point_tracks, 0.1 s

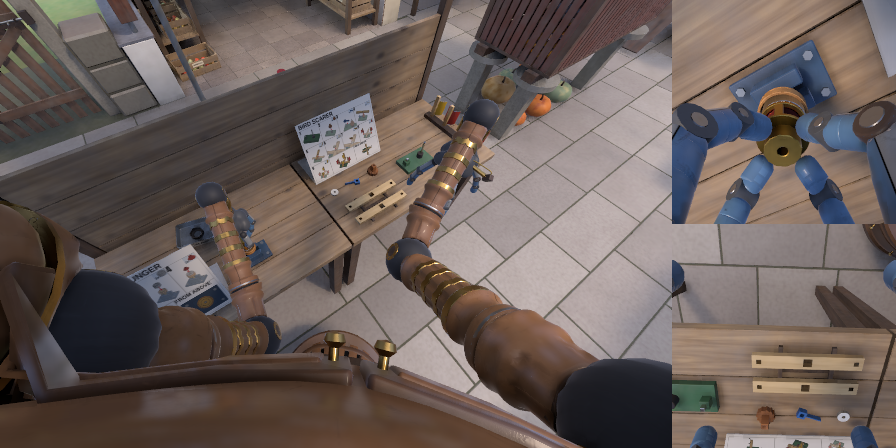R 372 -137 910, 0 49 87, -99 -13 8, 195, tips 0 -110 179, 109 0 179, 0 109 179, -109 0 179. L -359 59 991, 0 49 87, -64 67 -38, 35, tips 0 27 178, 27 0 178, 0 -27 178, -27 0 177. Base. Camera 1057, 0 -49 -87
0: (454.5, 160.0, 0.805)
1: (472.4, 187.8, 0.901)
2: (409.9, 180.3, 0.918)
3: (0.000, -0.110, 0.179)
4: (0.109, 0.000, 0.179)
5: (0.000, 0.109, 0.179)
6: (-0.109, 0.000, 0.179)
10: (230.3, 222.9, 0.886)
11: (235.7, 243.4, 0.980)
12: (246.8, 233.4, 1.001)
13: (0.000, 0.027, 0.178)
14: (0.027, 0.000, 0.178)
15: (0.000, -0.027, 0.178)
16: (-0.027, 0.000, 0.177)
base: (0.000, 0.000, 0.000)

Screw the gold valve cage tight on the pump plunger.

0: (454.5, 159.9, 0.805)
1: (472.4, 187.7, 0.901)
2: (409.9, 180.2, 0.918)
10: (230.2, 222.9, 0.886)
11: (238.2, 245.0, 0.977)
12: (244.3, 231.9, 1.004)
13: (0.000, 0.028, 0.179)
14: (0.028, 0.000, 0.178)
15: (0.000, -0.029, 0.178)
16: (-0.028, 0.000, 0.179)
